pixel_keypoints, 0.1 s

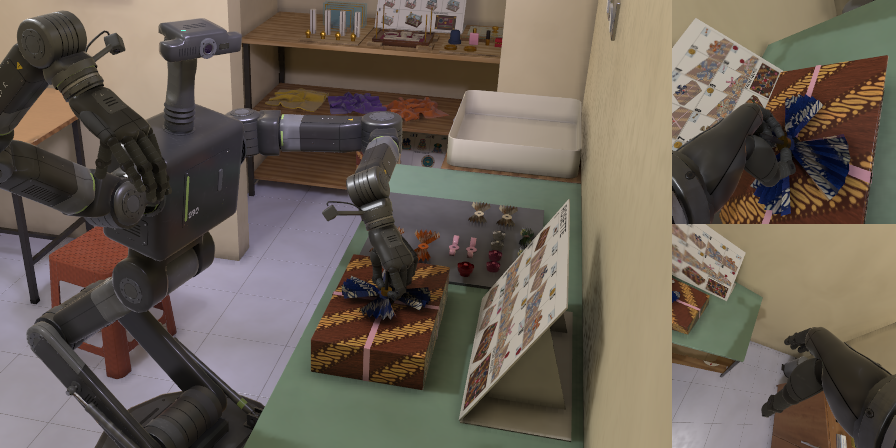R -297 -64 1219, -1 89 45, 87 23 -43, 96, tips 15 -12 123, 21 106 124, 4 106 125, -13 107 122, -28 104 102. L 104 143 1694, -1 89 45, -52 -39 76, 8, tips 17 -30 107, 18 -62 108, 7 -44 68, -10 -41 61, -21 -40 55. Base. Camera 977, 1 -89 -45

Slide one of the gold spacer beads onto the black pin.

R288315500 L552527500545600502555611499t500503500i500497500m500500500r500500500l500500499 B500500500
